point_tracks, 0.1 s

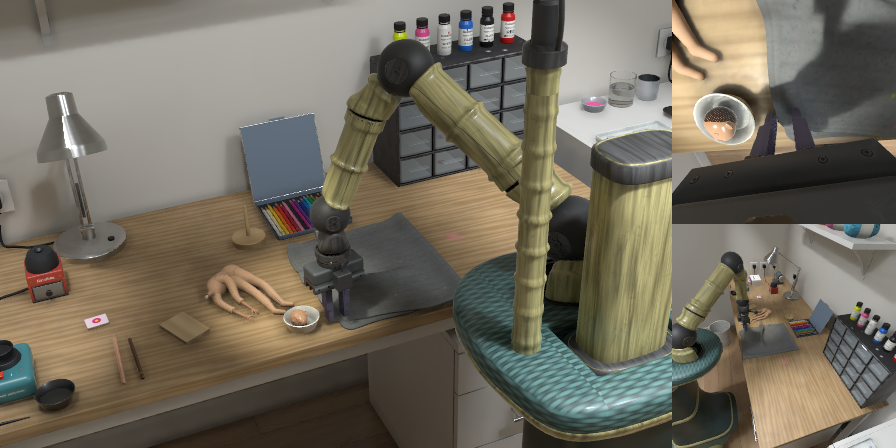R 1 175 1759, 5 86 50, 87 -29 40, 22. Camera 1050, -6 -86 -50
0: (332.2, 260.1, 1.699)
1: (326.4, 314.1, 1.750)
2: (344.7, 307.3, 1.767)

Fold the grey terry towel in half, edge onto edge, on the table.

0: (335.9, 258.9, 1.702)
1: (332.1, 312.1, 1.756)
2: (345.9, 306.9, 1.769)
